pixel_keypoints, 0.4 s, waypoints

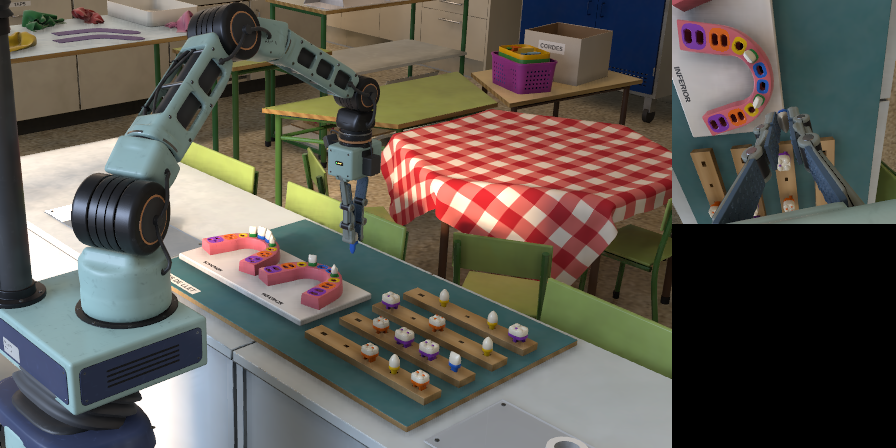R 34 14 1979, -2 93 36, 63 -27 73, 13. Base. Camera 882, 2 -93 -37

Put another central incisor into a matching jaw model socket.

R487423511483512512491506510
